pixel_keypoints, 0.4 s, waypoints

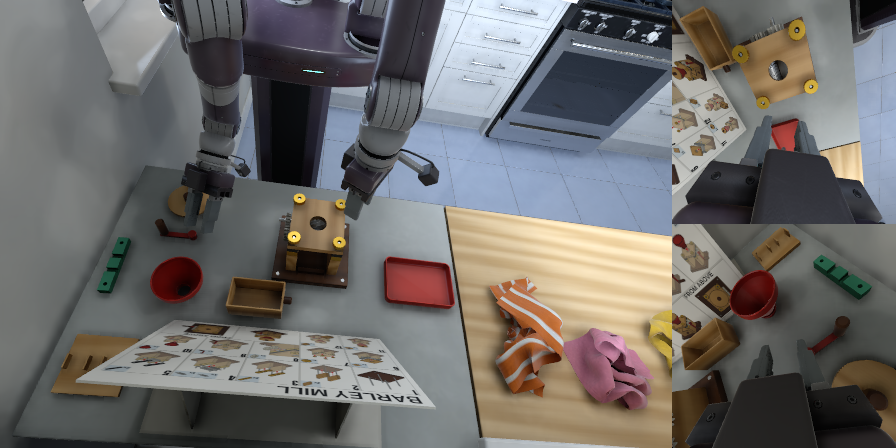R -295 0 730, -28 95 17, -90 -32 31, 36. L 41 -37 627, -15 54 83, 54 -66 53, 34. Base. Camera 716, 15 -55 -83

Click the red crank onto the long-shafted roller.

R372421492362505511342485501 L537401500 B500500500
